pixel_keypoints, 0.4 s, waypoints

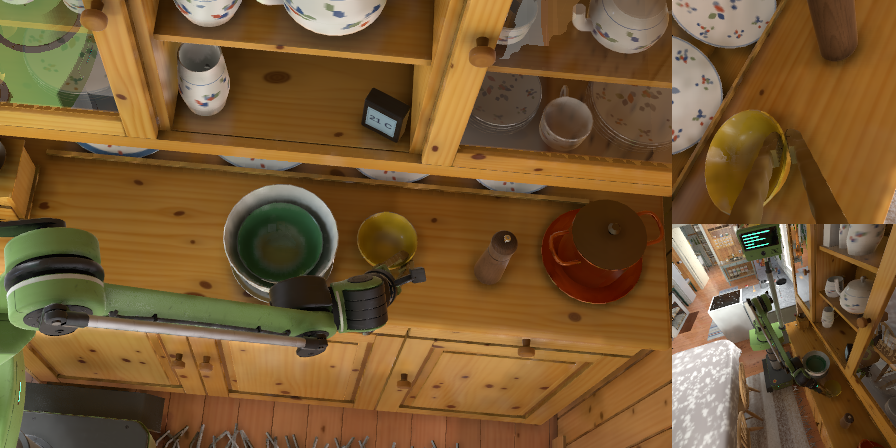R 127 73 1795, 33 -23 92, 53 84 2, 3. Camera 1727, 5 -38 -92

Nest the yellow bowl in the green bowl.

R549568475565536477569548477
